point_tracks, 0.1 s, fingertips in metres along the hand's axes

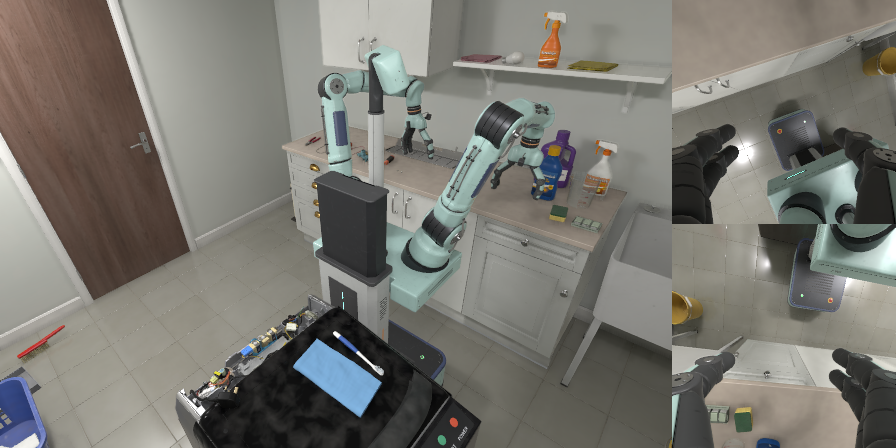R 678 -134 1414, 2 81 59, -79 -35 51, 126, tips 0 -76 176, 15 73 178, -15 73 178. L 376 -328 1707, 20 87 46, 50 31 -81, 127, tips 0 76 177, 15 -73 178, -15 -73 178. Camera 1869, -6 -84 -54
0: (523.5, 158.6, 1.343)
1: (535.0, 193.6, 1.377)
2: (495.2, 181.8, 1.451)
3 thumb: (0.000, -0.076, 0.176)
4 index: (0.015, 0.073, 0.178)
5 middle: (-0.015, 0.073, 0.178)
10: (414.9, 125.0, 1.652)
11: (428.8, 153.6, 1.648)
12: (407.0, 148.5, 1.766)
13 thumb: (0.000, 0.076, 0.177)
14 index: (0.015, -0.073, 0.178)
15 middle: (-0.015, -0.073, 0.178)

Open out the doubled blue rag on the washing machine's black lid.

0: (519.6, 150.1, 1.306)
1: (527.9, 185.5, 1.350)
2: (491.2, 174.3, 1.409)
3 thumb: (0.000, -0.070, 0.176)
4 index: (0.015, 0.063, 0.178)
5 middle: (-0.015, 0.063, 0.178)
10: (403.8, 117.1, 1.620)
11: (416.4, 145.8, 1.607)
12: (401.2, 142.5, 1.725)
13 thumb: (0.000, 0.070, 0.177)
14 index: (0.015, -0.062, 0.178)
15 middle: (-0.015, -0.062, 0.178)
